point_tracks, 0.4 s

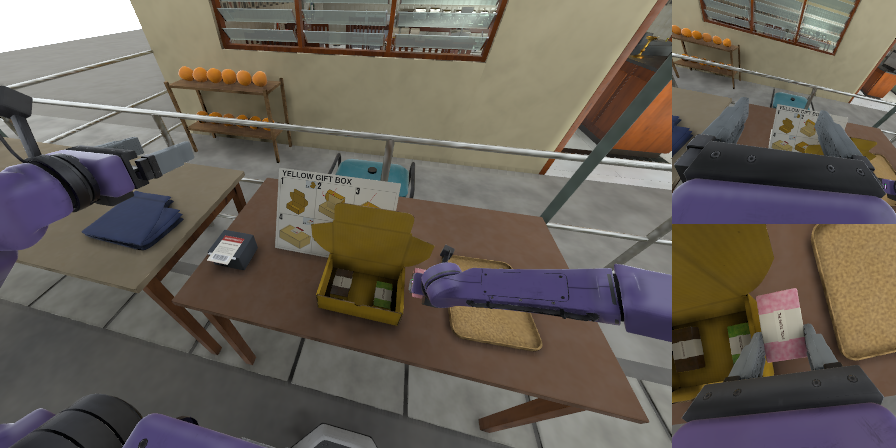R 247 180 685, 13 27 95, 96 18 -19, 55. L -298 -125 408, 24 -54 81, 97 14 -19, 94. Base. Camera 726, 0 -71 -71
0: (433.6, 285.8, 0.570)
1: (409.2, 284.0, 0.692)
2: (436.6, 290.1, 0.678)
10: (79.3, 176.0, 0.311)
11: (186.1, 151.3, 0.397)
12: (129.7, 145.8, 0.419)
base: (0.000, 0.000, 0.000)

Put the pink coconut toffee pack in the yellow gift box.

0: (386.3, 276.8, 0.577)
1: (370.4, 276.9, 0.698)
2: (395.3, 282.2, 0.686)
10: (79.1, 175.9, 0.311)
11: (186.0, 151.3, 0.397)
12: (129.6, 145.8, 0.419)
base: (0.000, 0.000, 0.001)
